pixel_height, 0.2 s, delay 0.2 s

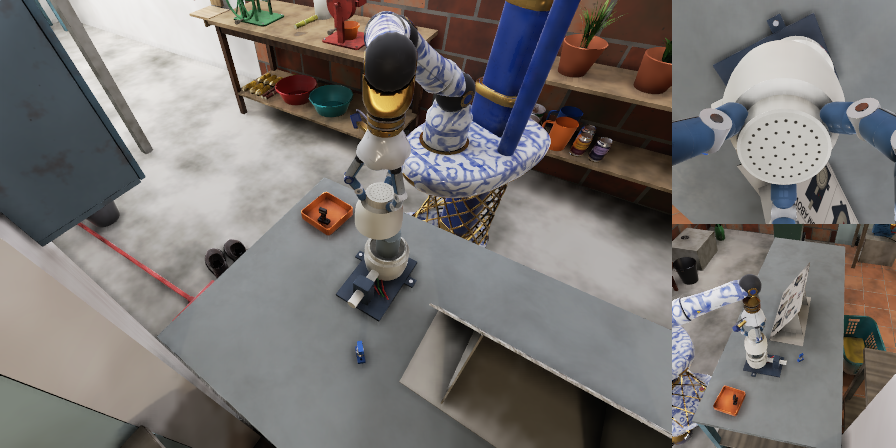R 63 457 468, 0 100 0, 100 0 -2, 51, tips 0 -33 146, 29 17 146, -29 17 146. Camera 716, -4 76 65, 100 5 0

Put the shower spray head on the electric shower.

R391202236500481499485t500523491i471483485m529483486
